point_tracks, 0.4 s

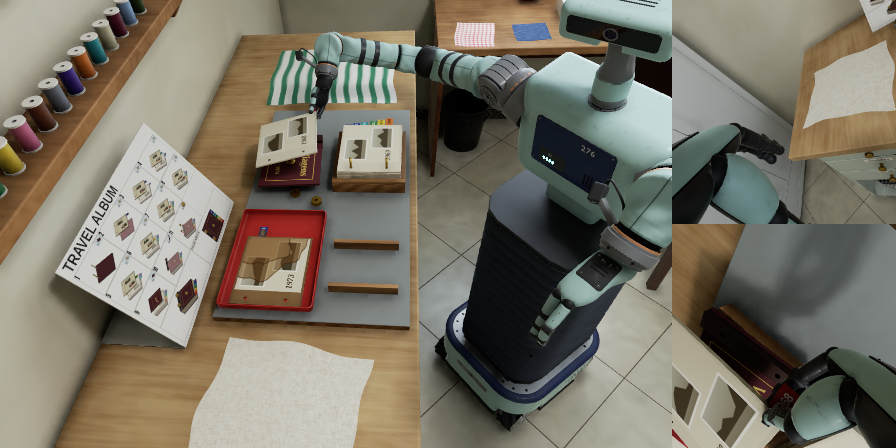R -65 -304 1312, -25 74 -62, 8 66 75, 0, tips 15 34 104, 20 45 105, 5 42 104. L 308 123 651, 8 66 75, 82 -47 32, 81, tips 13 10 103, 18 -89 104, 3 -90 105. Base. Camera 1798, -8 -66 -75
0: (323.2, 87.1, 1.387)
1: (310.9, 108.8, 1.305)
2: (311.8, 114.9, 1.320)
3: (0.015, 0.034, 0.104)
4: (0.020, 0.045, 0.105)
5: (0.005, 0.042, 0.104)
10: (590.1, 260.7, 0.561)
11: (586.4, 294.4, 0.667)
12: (536.6, 333.6, 0.635)
13: (0.013, 0.010, 0.103)
14: (0.018, -0.089, 0.104)
15: (0.003, -0.090, 0.105)
base: (0.000, 0.000, 0.000)

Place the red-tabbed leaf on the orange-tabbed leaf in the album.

0: (322.9, 85.2, 1.382)
1: (310.5, 106.1, 1.299)
2: (311.3, 112.3, 1.313)
3: (0.022, 0.079, 0.064)
4: (0.013, 0.019, 0.088)
5: (0.002, 0.019, 0.087)
10: (590.4, 260.8, 0.561)
11: (586.5, 294.5, 0.667)
12: (536.7, 333.6, 0.635)
